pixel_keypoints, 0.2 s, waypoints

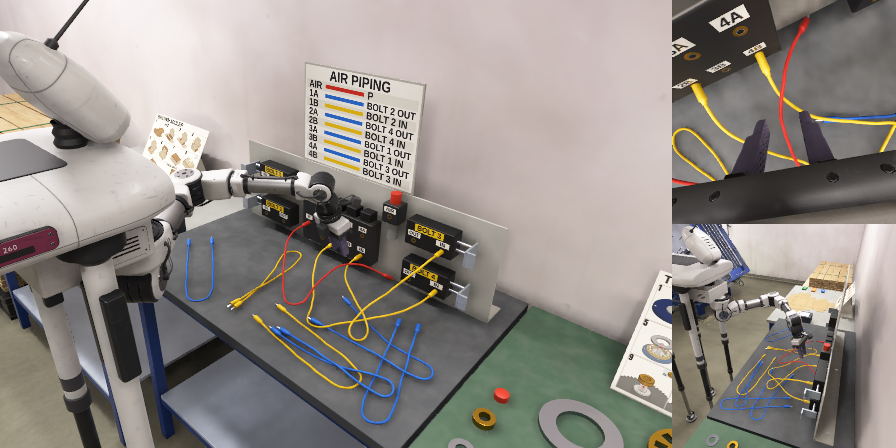R 12 71 1430, 22 76 61, 61 38 -69, 35. Base. Camera 1705, 4 -89 -46

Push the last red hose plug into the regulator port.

R488498498491541495502551501 B500500500
